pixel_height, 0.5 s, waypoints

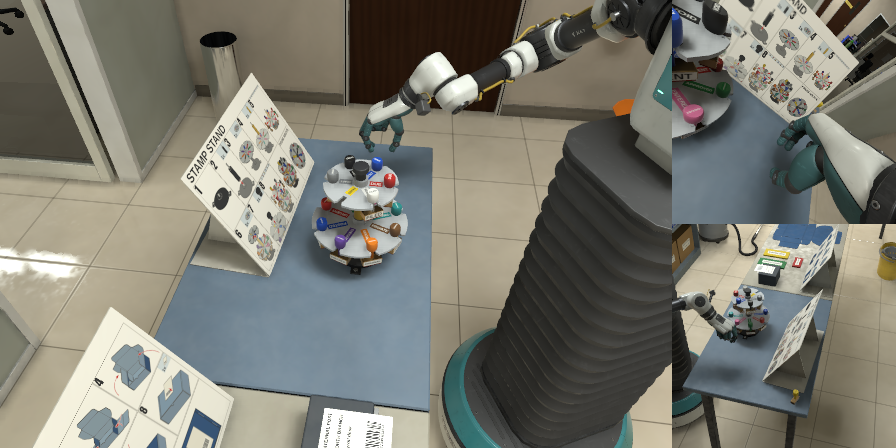R 102 746 1012, 0 100 0, -99 0 16, 35, tips 15 22 124, 24 72 125, 6 72 125, -10 40 66, -21 39 59. Base. Camera 888, -1 71 71, 100 1 0

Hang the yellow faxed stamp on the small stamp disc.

R381145142500500500501t500500500m500500500r500500500l500500500 B474408572
